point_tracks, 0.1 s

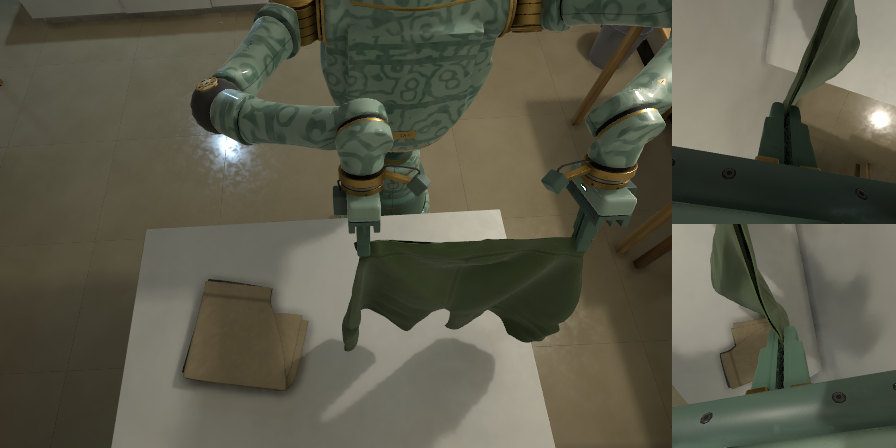R 46 37 751, 5 79 62, 0 62 -79, 3. L 400 28 740, 5 79 61, 0 -61 79, 3. Base. Camera 1246, -4 -45 -89
0: (361.5, 184.7, 0.677)
1: (362.1, 240.8, 0.760)
2: (362.8, 250.0, 0.742)
10: (602.4, 178.0, 0.667)
11: (576.4, 235.8, 0.749)
12: (582.5, 244.9, 0.731)
base: (0.000, 0.000, 0.000)

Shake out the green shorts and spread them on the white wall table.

0: (361.4, 183.8, 0.677)
1: (362.1, 240.8, 0.759)
2: (362.7, 248.6, 0.743)
10: (602.4, 177.0, 0.667)
11: (576.8, 235.5, 0.748)
12: (582.2, 243.5, 0.732)
